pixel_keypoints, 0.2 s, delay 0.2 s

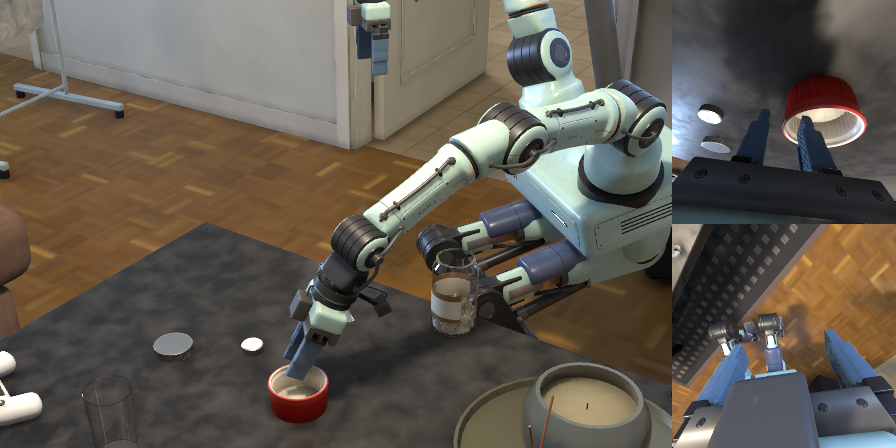R 71 -325 1906, 2 88 47, -26 -45 85, 94. L -61 211 1469, -43 82 38, 12 47 -88, 35. Camera 931, -2 -88 -47

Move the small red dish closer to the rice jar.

L490625505460733505457701505
